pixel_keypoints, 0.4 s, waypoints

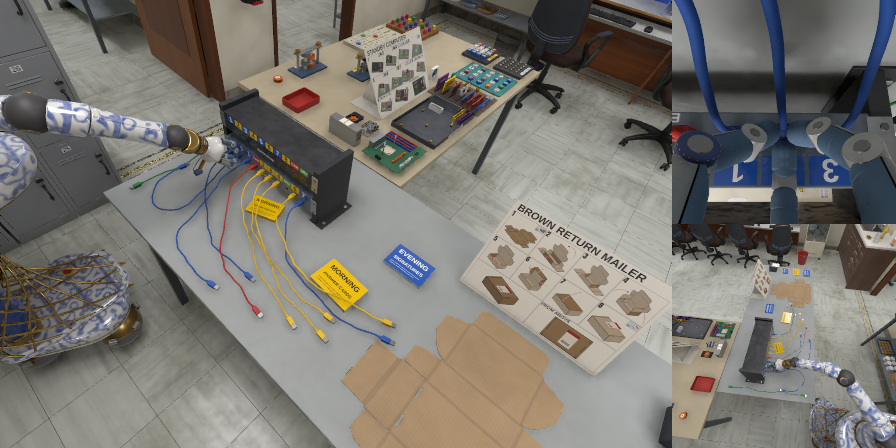R -368 -242 1282, 42 5 90, -38 -89 23, 5, tips 0 -12 146, 10 5 146, -7 4 146. Base. Camera 944, 8 -64 -77

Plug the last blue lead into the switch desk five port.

R376384505401399506399394504t500506498i493496496m505496497 B500500500
